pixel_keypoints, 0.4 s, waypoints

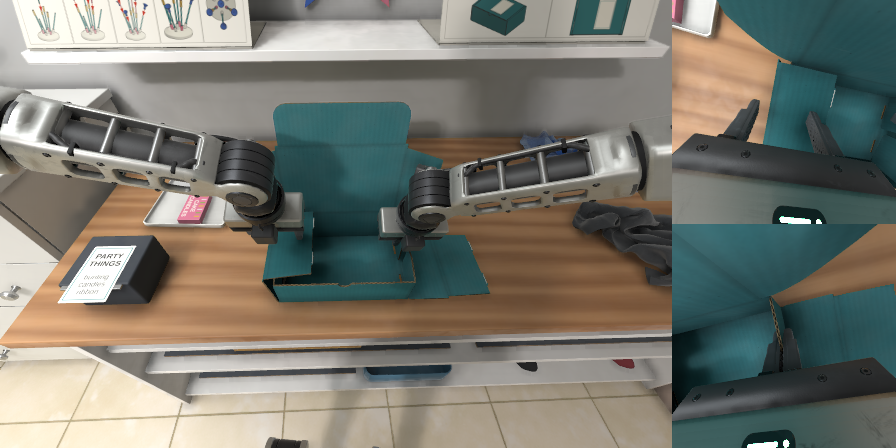R 131 33 583, -1 34 94, 100 -1 1, 2. L -106 16 516, -2 35 94, 100 0 2, 66. Base. Head 4 48. Camera 497, 0 -67 -74

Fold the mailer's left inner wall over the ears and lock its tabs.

R576493510557525506565525506 L412488516464514506413521527 B500500500
